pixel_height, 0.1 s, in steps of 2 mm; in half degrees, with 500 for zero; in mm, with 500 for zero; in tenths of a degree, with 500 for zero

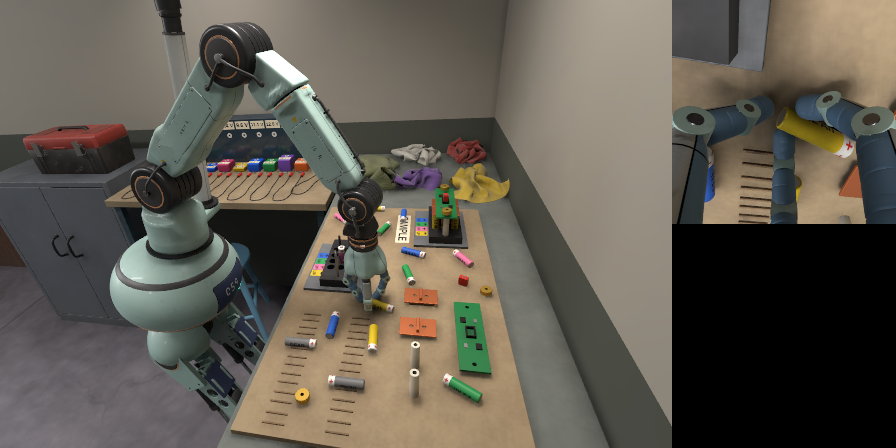R 20 578 650, 1 100 0, 85 -1 -53, 20, tips 0 -17 146, 16 9 146, -16 9 146. Base. Camera 1455, -5 50 87, 100 9 0

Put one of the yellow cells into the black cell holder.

R367298439500500500495t500501500i498499499m503498499 B500500500
